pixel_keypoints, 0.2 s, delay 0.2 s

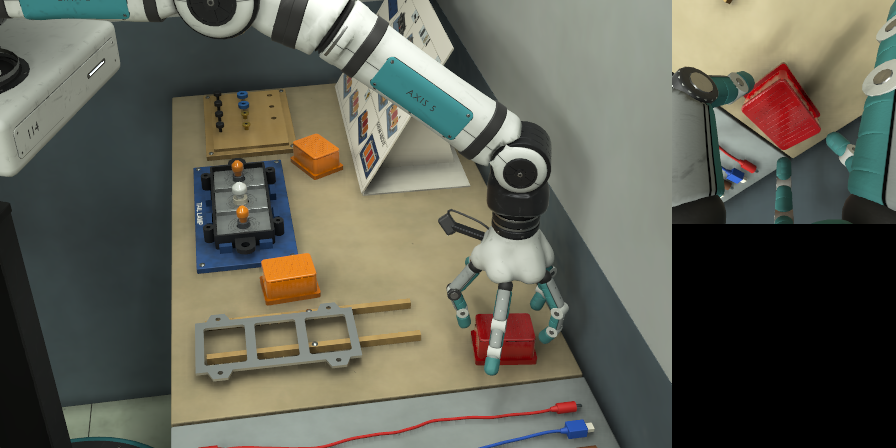R 232 127 1296, 3 83 56, 100 -2 -2, 96, tips 0 -56 146, 111 -36 131, 33 45 146, -33 45 147, -112 -36 130. Base. Camera 901, -3 -82 -57

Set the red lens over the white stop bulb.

R674545506627652506708650506i503499497m500500500r500500500l498499498 B500500500
